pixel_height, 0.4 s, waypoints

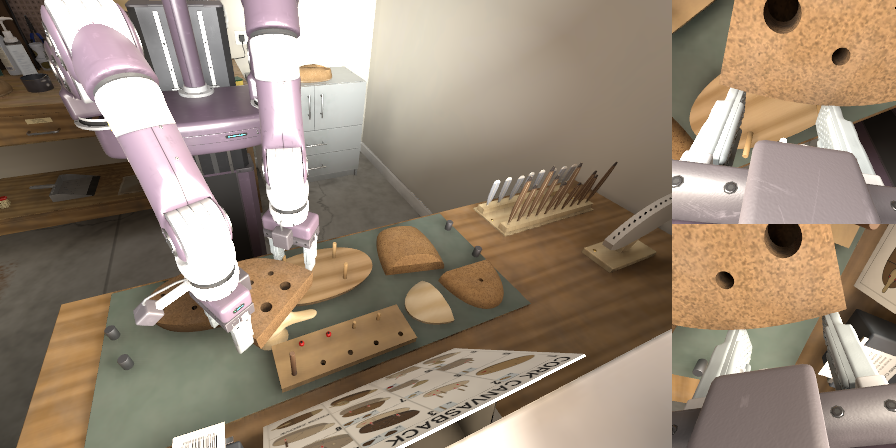R -158 479 274, -1 100 -1, 78 0 -63, 61. L -68 480 436, 1 100 2, -94 1 34, 61. Base. Camera 644, 3 65 76, 100 -4 0

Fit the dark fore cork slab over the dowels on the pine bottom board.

R257309163502469499499 L291243167499470501499 B500500500
